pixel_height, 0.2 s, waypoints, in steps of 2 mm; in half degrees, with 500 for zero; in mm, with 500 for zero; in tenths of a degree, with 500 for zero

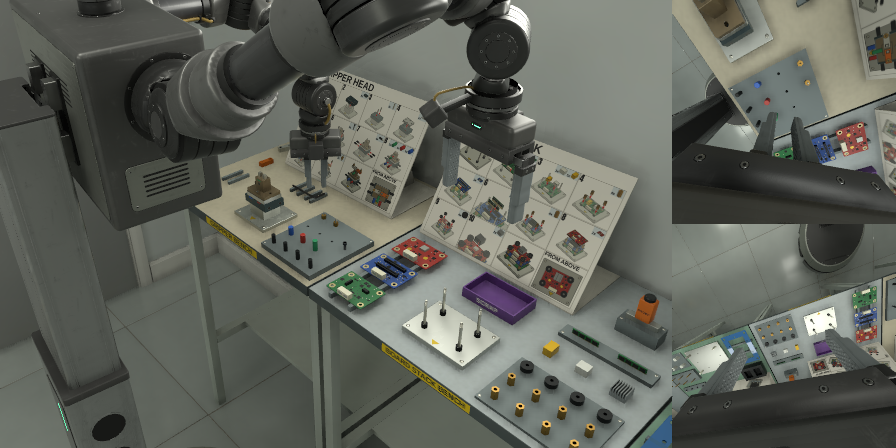R 189 461 780, 0 100 0, -58 0 82, 110. L -56 751 1338, -1 100 0, 100 1 6, 22. Base. Camera 1774, -1 54 84, 100 1 0

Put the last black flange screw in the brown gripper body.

R481193656500500500500 L331194503500520500505 B500500500
